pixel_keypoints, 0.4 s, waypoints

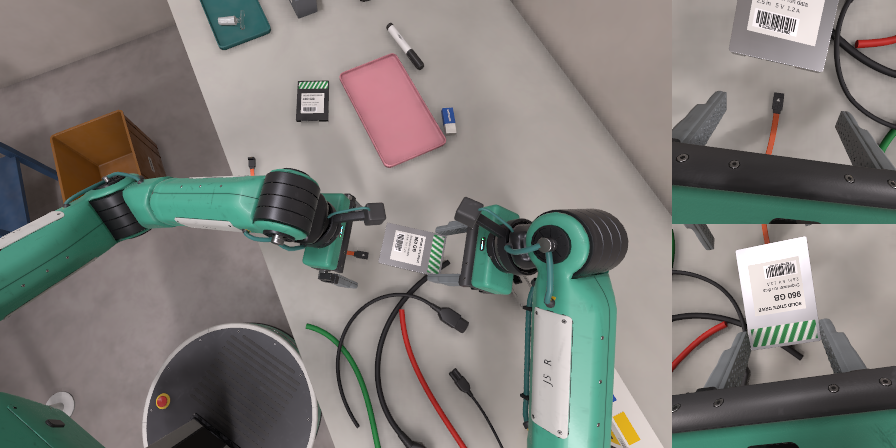R 168 48 560, -41 14 90, 23 -94 25, 69. L 35 44 607, 46 32 83, -20 95 -26, 110. Camera 666, -4 -28 -96

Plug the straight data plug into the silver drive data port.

R666534502599578504607508499 L484503499512591499526483499
